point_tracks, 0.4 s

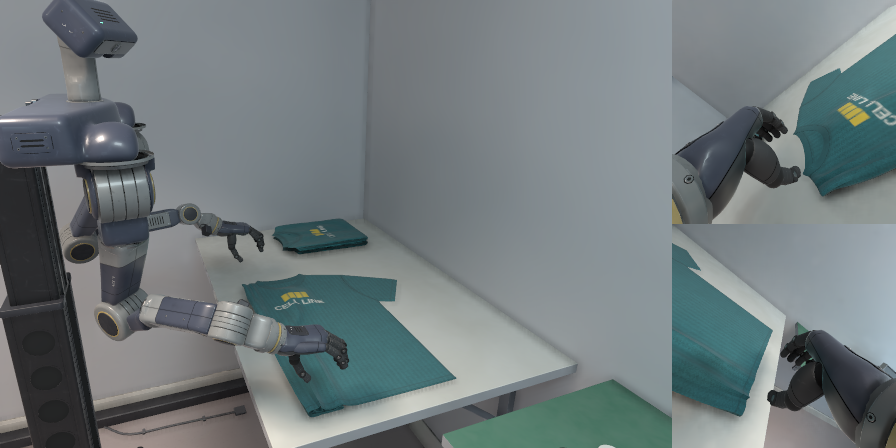R -29 295 983, 33 84 44, 86 -46 22, 57, tips 15 11 125, 21 83 125, 4 83 125, -13 83 122, -27 86 109. L -280 95 1552, 34 83 44, -86 46 -22, 57, tips 15 -11 124, 21 -82 125, 4 -83 125, -13 -83 121, -28 -85 109. Base. Camera 1524, 1 -95 -32
0: (299.9, 322.7, 0.930)
1: (304.5, 375.8, 0.974)
2: (337.0, 356.3, 0.991)
3: (0.015, 0.011, 0.125)
4: (0.021, 0.083, 0.125)
5: (0.004, 0.083, 0.125)
6: (-0.013, 0.083, 0.122)
7: (-0.027, 0.086, 0.109)
10: (233.5, 221.3, 1.499)
11: (238.6, 257.7, 1.544)
12: (259.9, 246.5, 1.561)
13: (0.015, -0.011, 0.124)
14: (0.021, -0.082, 0.125)
15: (0.004, -0.083, 0.125)
16: (-0.013, -0.083, 0.121)
17: (-0.028, -0.085, 0.109)
base: (0.000, 0.000, 0.000)

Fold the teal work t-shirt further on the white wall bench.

0: (332.2, 308.9, 0.959)
1: (328.0, 362.7, 0.998)
2: (360.4, 347.3, 1.019)
10: (256.1, 216.6, 1.514)
11: (255.4, 253.4, 1.553)
12: (277.5, 244.9, 1.574)
13: (0.015, -0.010, 0.124)
14: (0.021, -0.083, 0.125)
17: (-0.028, -0.086, 0.109)
